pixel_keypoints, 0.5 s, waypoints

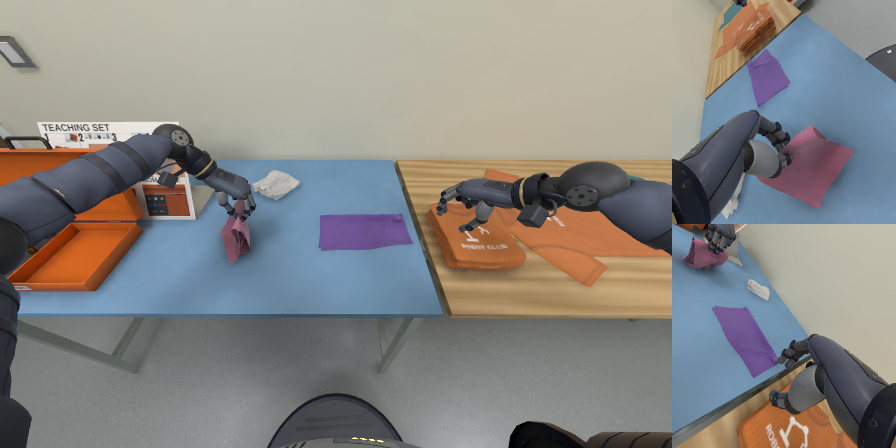R 275 -13 524, -13 56 82, -58 -71 40, 43, tips 15 18 124, 24 76 126, 6 76 126, -10 40 66, -22 39 60. L -270 -24 621, -14 70 70, -99 -4 -16, 0, tips 16 -42 123, 24 -57 125, 6 -56 124, -10 -43 56, -22 -42 51. Base. Head -3 46. Camera 532, 0 -70 -72

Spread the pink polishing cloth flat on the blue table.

R651436501627507498604475503t500500500i500500500m500500500r500500499l500500500 L424457578425504568431504568t501492497i499504499m500503499r500500500l500500500 B500500500
